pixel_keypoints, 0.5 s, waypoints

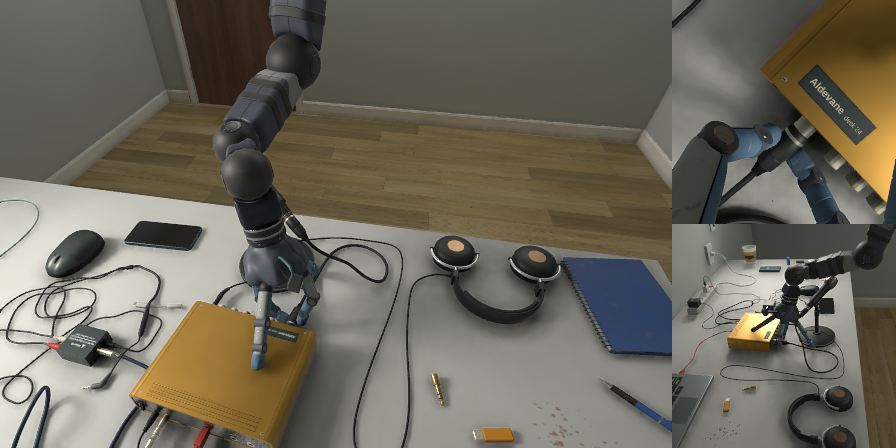R -72 154 655, 20 89 42, -93 4 36, 12, tips 0 -14 147, 114 0 130, 0 14 146, -117 0 127. Base. Camera 570, 0 -76 -65

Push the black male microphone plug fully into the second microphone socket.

R436547496461641499450640492t500514492i498500502m500480487r504500504 B500500500
